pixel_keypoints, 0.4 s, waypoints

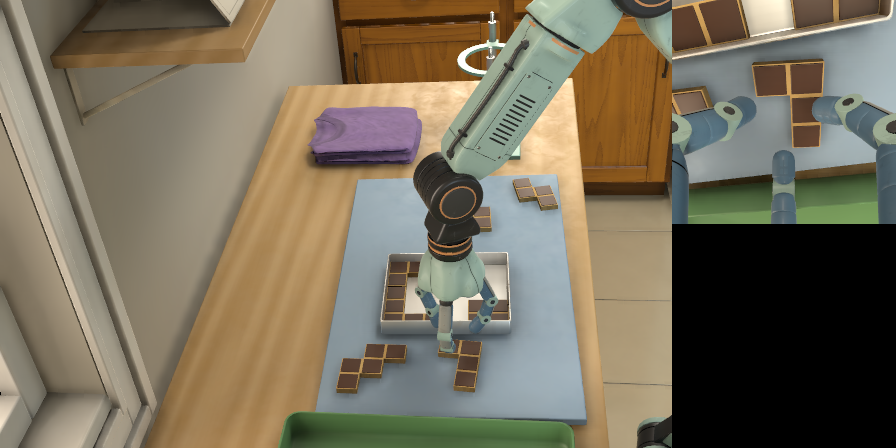R 171 152 1332, 11 79 60, 68 38 -63, 45, tips 0 -31 147, 27 16 147, -26 15 147. Base. Camera 1868, -12 -80 -59

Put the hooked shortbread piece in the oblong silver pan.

R625606479608684481647717479t500500500i500500500m500500500
